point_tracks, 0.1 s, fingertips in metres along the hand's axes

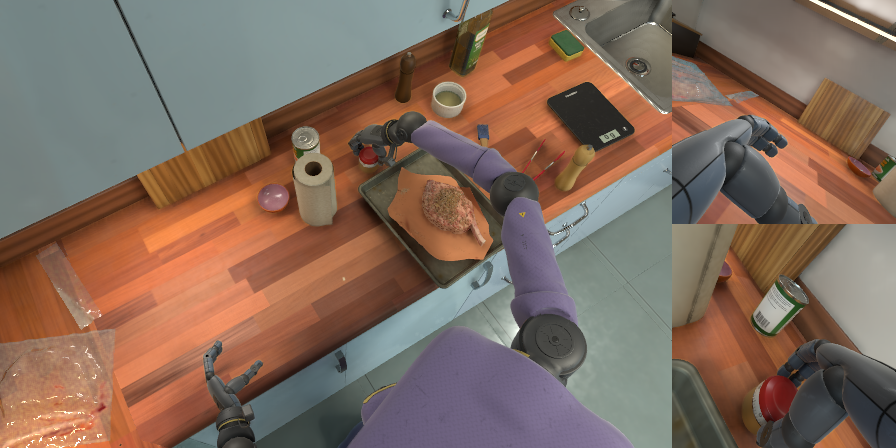R 88 -180 1376, 2 44 90, -81 -51 27, 53, tips 16 6 106, 26 74 107, 7 74 107. L -209 282 1109, 35 -63 69, 93 33 -17, 79, tips 17 7 105, 26 -88 107, 7 -88 107. Camera 1199, -1 -45 -89
0: (370.2, 126.3, 1.269)
1: (380.1, 160.8, 1.366)
2: (357.0, 147.6, 1.386)
3 thumb: (0.016, 0.006, 0.106)
4 index: (0.026, 0.074, 0.107)
5 middle: (0.007, 0.074, 0.107)
10: (206.4, 405.9, 1.026)
11: (257.3, 365.4, 1.100)
12: (215.2, 347.8, 1.118)
13 thumb: (0.017, 0.007, 0.105)
14 index: (0.026, -0.088, 0.107)
15 middle: (0.007, -0.088, 0.107)

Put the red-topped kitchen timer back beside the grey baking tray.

0: (370.4, 121.8, 1.252)
1: (384.3, 159.2, 1.347)
2: (353.3, 141.6, 1.373)
3 thumb: (0.016, -0.007, 0.106)
4 index: (0.026, 0.086, 0.107)
5 middle: (0.007, 0.089, 0.107)
10: (206.5, 405.9, 1.026)
11: (257.4, 365.4, 1.100)
12: (215.1, 347.8, 1.118)
